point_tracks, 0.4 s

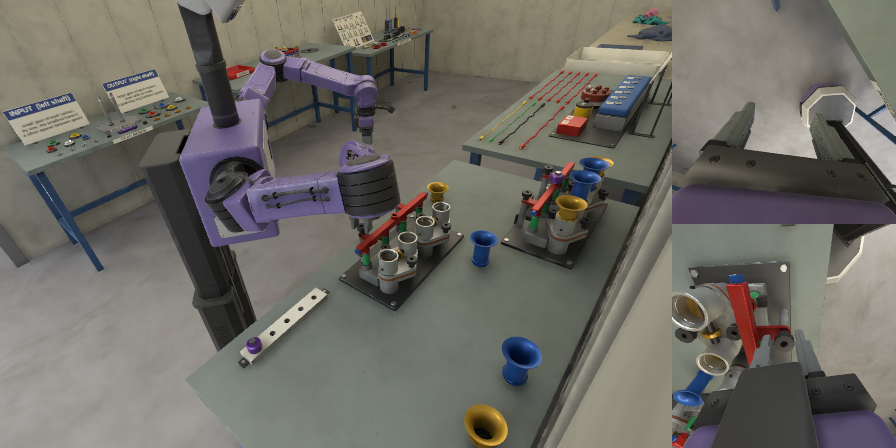R 72 4 1065, 10 81 58, -82 -27 50, 33. L 120 -294 1424, 10 80 59, -12 60 -79, 78. Base. Camera 781, -10 -80 -59
0: (358.2, 187.7, 0.995)
1: (368.9, 227.0, 1.052)
2: (352.8, 221.9, 1.078)
10: (365.4, 113.6, 1.353)
11: (366.3, 150.5, 1.385)
12: (367.8, 139.2, 1.463)
base: (0.000, 0.000, 0.000)

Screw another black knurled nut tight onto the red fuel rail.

0: (358.0, 187.9, 0.995)
1: (370.1, 223.6, 1.064)
2: (351.4, 225.7, 1.065)
10: (365.5, 113.6, 1.353)
11: (366.3, 150.5, 1.385)
12: (367.8, 139.2, 1.463)
